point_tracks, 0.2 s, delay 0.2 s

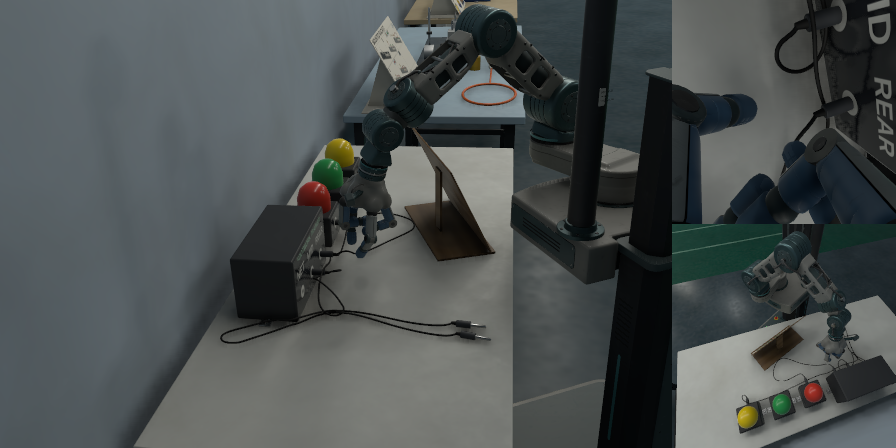R 41 36 1631, -21 87 45, -32 -50 81, 34, tips 0 -41 157, -24 0 99, 0 12 158, -21 0 125. Base. Camera 833, -6 -90 -44
0: (366.0, 190.9, 1.577)
1: (357.8, 246.1, 1.609)
2: (349.4, 233.4, 1.653)
3: (0.000, -0.041, 0.157)
4: (-0.024, 0.000, 0.099)
5: (0.000, 0.012, 0.158)
6: (-0.021, 0.000, 0.125)
base: (0.000, 0.000, 0.000)

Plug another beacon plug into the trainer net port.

0: (365.0, 180.8, 1.571)
1: (369.7, 236.0, 1.608)
2: (352.1, 227.0, 1.642)
6: (-0.020, 0.000, 0.125)
